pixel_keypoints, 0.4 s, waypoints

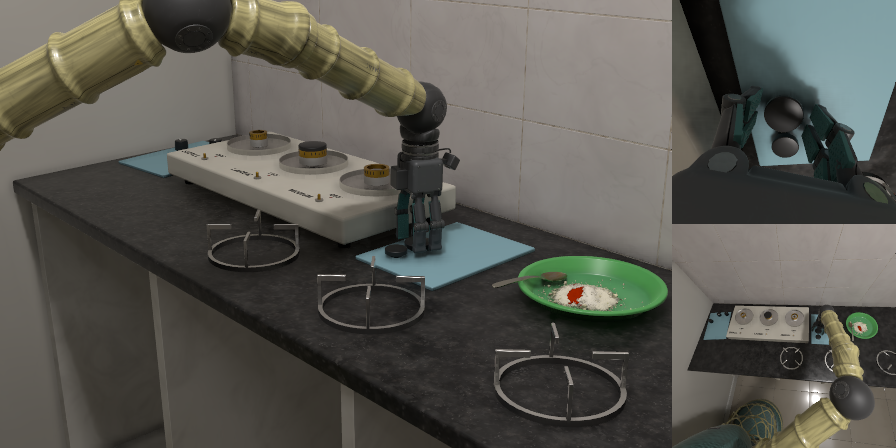R 146 21 1607, 1 94 34, 31 32 -90, 64. Base. Camera 597, -2 -94 -34

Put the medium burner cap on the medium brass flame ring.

R582420500574508494587525507 B500500500
